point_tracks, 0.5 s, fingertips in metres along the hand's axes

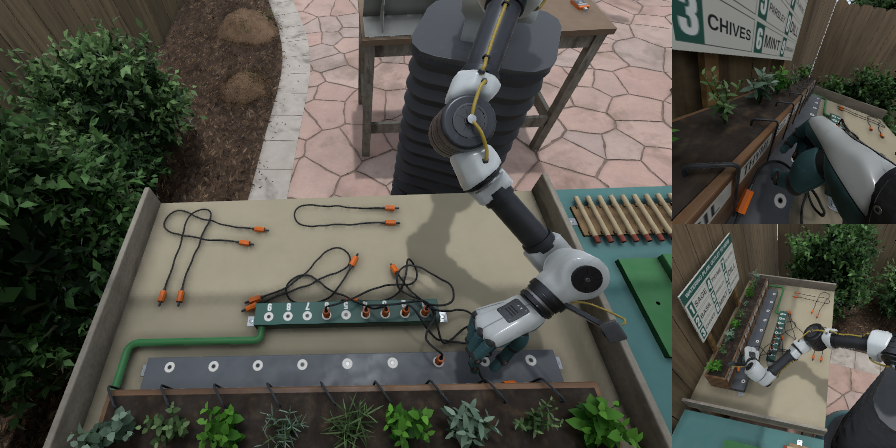R 268 255 620, -15 87 47, -96 -2 -28, 15, tips 15 26 124, 15 67 125, 7 44 74, -10 41 66, -21 39 59. Base. Camera 758, -4 -56 -83
0: (510.6, 315.8, 0.564)
1: (492.4, 364.6, 0.625)
2: (476.0, 366.4, 0.615)
3 thumb: (0.015, 0.026, 0.124)
4 index: (0.015, 0.067, 0.125)
5 middle: (0.007, 0.044, 0.074)
6 ring: (-0.010, 0.041, 0.066)
7 little: (-0.021, 0.039, 0.059)
base: (0.000, 0.000, 0.000)

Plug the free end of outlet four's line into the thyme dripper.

0: (503.9, 317.0, 0.575)
1: (484.0, 365.1, 0.635)
2: (474.0, 366.3, 0.629)
3 thumb: (0.015, 0.035, 0.124)
4 index: (0.015, 0.059, 0.125)
7 little: (-0.021, 0.039, 0.060)
